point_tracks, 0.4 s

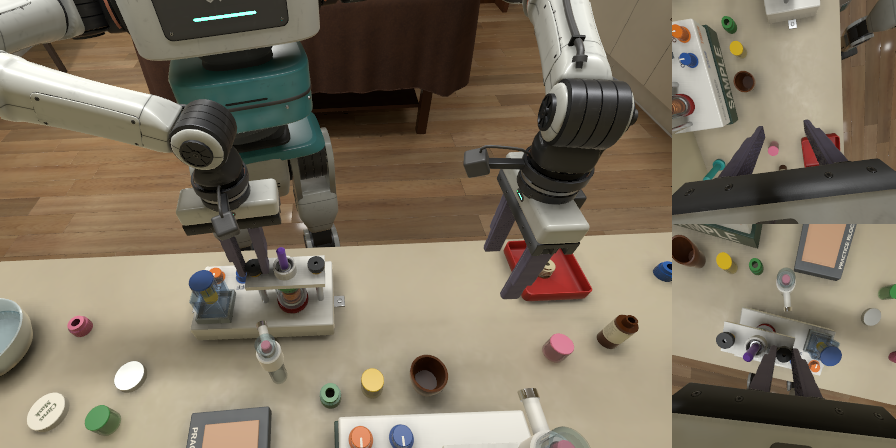R -137 69 611, 4 65 76, -99 12 -5, 27. L 246 64 548, 4 65 76, -2 -76 65, 72. Base. Camera 663, -4 -65 -76
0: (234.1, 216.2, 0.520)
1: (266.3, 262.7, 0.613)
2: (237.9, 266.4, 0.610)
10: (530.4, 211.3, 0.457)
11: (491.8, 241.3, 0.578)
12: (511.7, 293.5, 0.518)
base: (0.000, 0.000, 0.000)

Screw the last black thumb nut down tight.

0: (233.8, 216.8, 0.520)
1: (258.7, 271.6, 0.602)
2: (245.1, 259.0, 0.619)
10: (530.4, 211.4, 0.457)
11: (491.8, 241.4, 0.578)
12: (511.7, 293.6, 0.518)
